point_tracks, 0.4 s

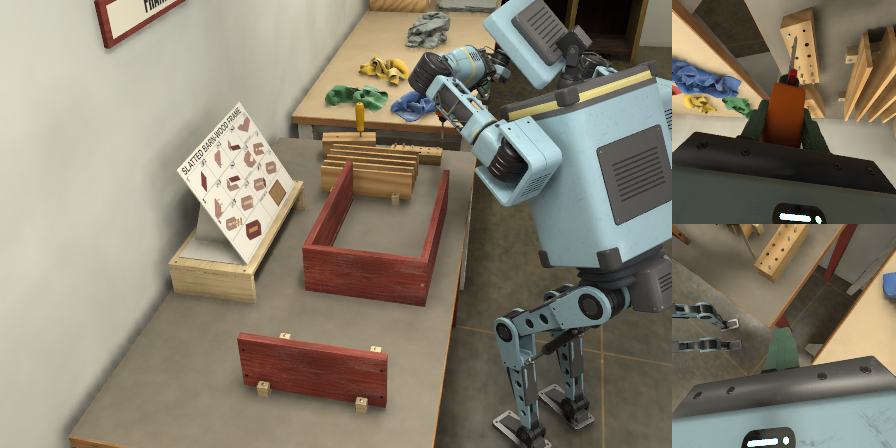R 512 -453 2369, -45 87 20, -55 -44 71, 0. L 361 -397 2223, -43 41 80, -69 43 -59, 42. Base. Camera 1117, -3 -84 -55
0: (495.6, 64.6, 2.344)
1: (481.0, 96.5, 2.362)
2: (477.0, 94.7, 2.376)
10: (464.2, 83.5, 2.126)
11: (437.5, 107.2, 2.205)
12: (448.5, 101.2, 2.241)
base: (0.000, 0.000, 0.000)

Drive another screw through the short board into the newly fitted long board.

0: (495.7, 64.5, 2.344)
1: (481.0, 96.5, 2.361)
2: (477.1, 94.7, 2.376)
10: (463.1, 84.1, 2.137)
11: (437.4, 107.1, 2.219)
12: (446.6, 102.1, 2.249)
